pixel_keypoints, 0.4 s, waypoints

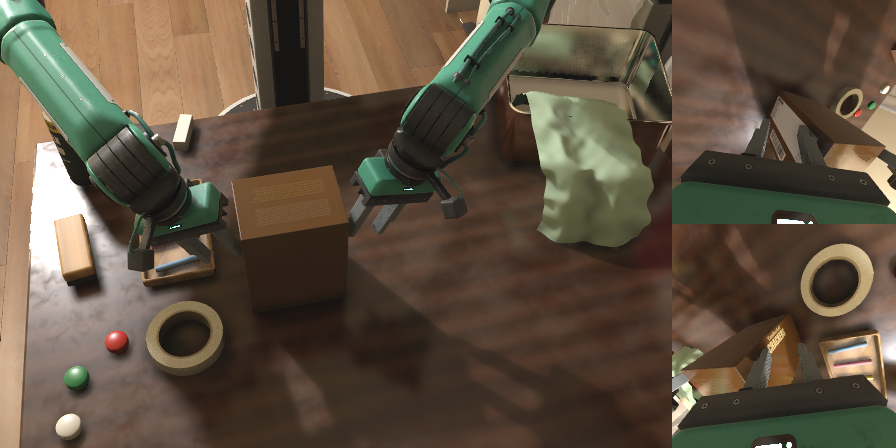R -164 36 975, 38 50 78, -93 23 30, 39. L 44 2 1004, -40 63 67, -82 7 -56, 41. Camera 933, 1 -62 -79

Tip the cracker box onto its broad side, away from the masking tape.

R336457507404520502366537503 L562403506507494500542491503
